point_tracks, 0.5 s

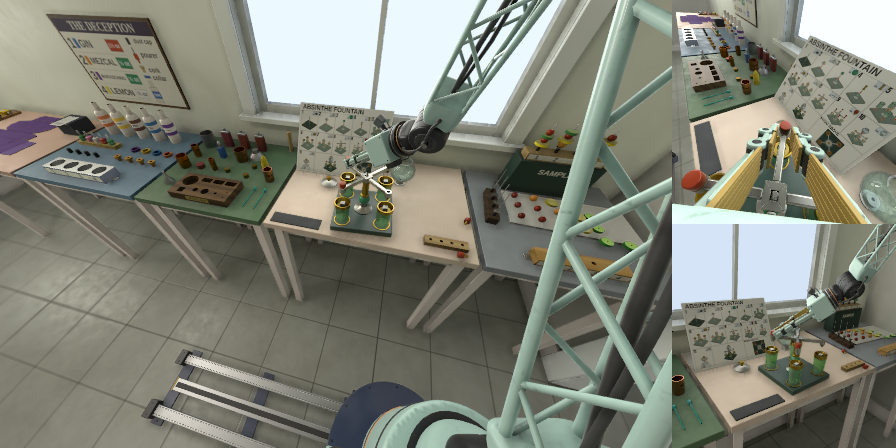R 62 -228 814, -47 -2 88, 78 -46 41, 25. Base. Camera 660, 0 -66 -75
0: (372.4, 151.7, 0.709)
1: (347.2, 162.5, 0.805)
2: (356.6, 158.2, 0.824)
base: (0.000, 0.000, 0.000)

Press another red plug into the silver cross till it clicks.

0: (373.9, 146.9, 0.696)
1: (347.2, 158.9, 0.791)
2: (358.1, 153.9, 0.812)
